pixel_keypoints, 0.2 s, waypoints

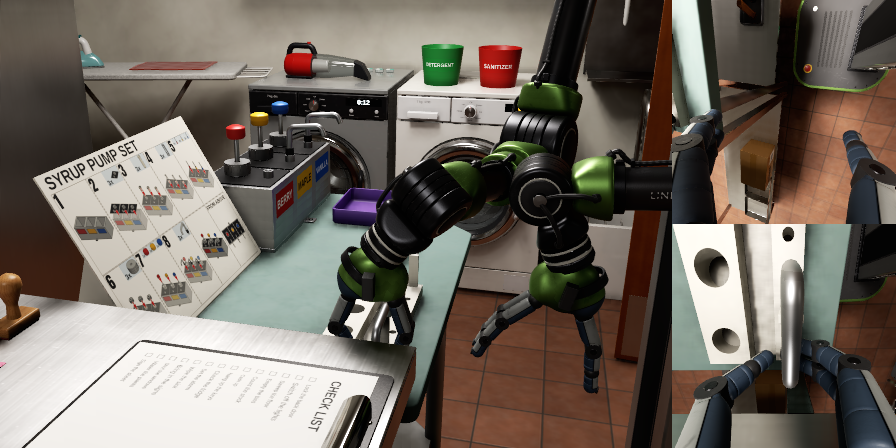R 48 174 964, 1 94 34, 98 6 -19, 22, tips 0 -20 145, 12 19 147, -12 19 147. L 259 179 938, -24 89 39, 94 32 -16, 126, tips 0 75 145, 12 -74 147, -12 -74 147. Base. Camera 1340, -1 -94 -34

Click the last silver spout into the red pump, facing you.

R536575501525696500544698503t500508500i500492500m500492500 L730585501752733500643675500i500500500m500500500 B500501500
